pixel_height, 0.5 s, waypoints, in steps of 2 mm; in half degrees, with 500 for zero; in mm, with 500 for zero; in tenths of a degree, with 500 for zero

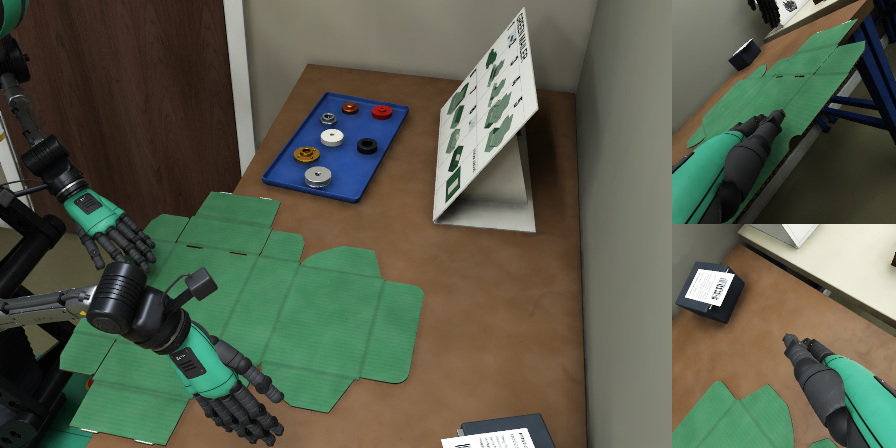R -101 735 624, 52 53 67, 31 62 -73, 30, tips 55 104 74, 26 143 97, 4 153 102, -18 145 97, -40 123 85. L -413 886 962, 15 98 -13, -77 20 60, 29, tips 56 -104 74, 27 -144 97, 4 -153 102, -17 -145 98, -39 -120 88. Base. Camera 1656, 0 64 77, 100 0 0

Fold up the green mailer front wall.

R262353461502503500499t500500500i499498503m500498502r501498503l500499502 L108264385500500500499t500500500i500500499r500500500l500498497 B500500500
